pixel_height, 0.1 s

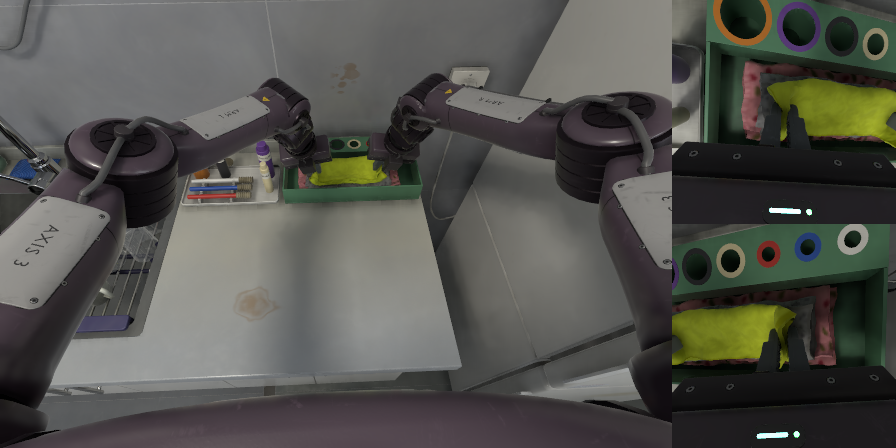R 112 601 585, -19 92 34, 98 19 5, 8. L -54 602 576, 15 92 35, 98 -19 6, 7. Base. Camera 665, 0 83 56, 100 0 0

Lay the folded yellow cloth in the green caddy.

R378165062500500500499 L314168061500500500499 B500500500
